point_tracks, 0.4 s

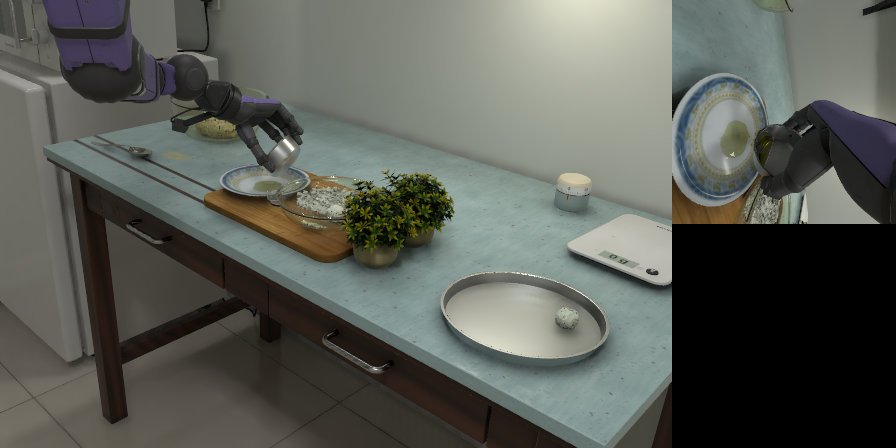R -105 -129 1296, 57 79 23, 34 -48 81, 73, tips 15 3 123, 22 92 122, 4 89 123, -12 85 120, -28 86 105. Base. Camera 1272, 3 -91 -42
0: (239.8, 100.4, 1.269)
1: (268.2, 163.9, 1.258)
2: (288.4, 144.2, 1.334)
3: (0.015, 0.003, 0.123)
4: (0.022, 0.092, 0.122)
5: (0.004, 0.089, 0.123)
6: (-0.012, 0.085, 0.120)
7: (-0.028, 0.086, 0.105)
base: (0.000, 0.000, 0.000)

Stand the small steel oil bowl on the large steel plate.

0: (239.8, 100.3, 1.269)
1: (269.9, 162.2, 1.264)
2: (286.8, 145.6, 1.328)
3: (0.016, 0.021, 0.122)
4: (0.021, 0.078, 0.123)
5: (0.004, 0.087, 0.122)
6: (-0.012, 0.084, 0.120)
7: (-0.028, 0.086, 0.106)
